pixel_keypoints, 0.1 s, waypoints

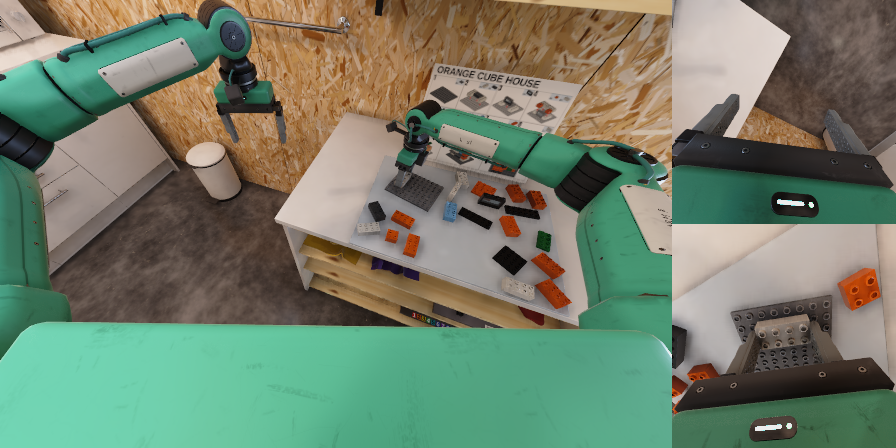R 230 -159 759, 1 57 82, 60 -66 45, 63. L -192 -217 559, 0 57 82, -100 -1 1, 110. Base. Camera 572, 0 -57 -82

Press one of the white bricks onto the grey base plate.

R575384501561438504571420498 L406292501 B500501500
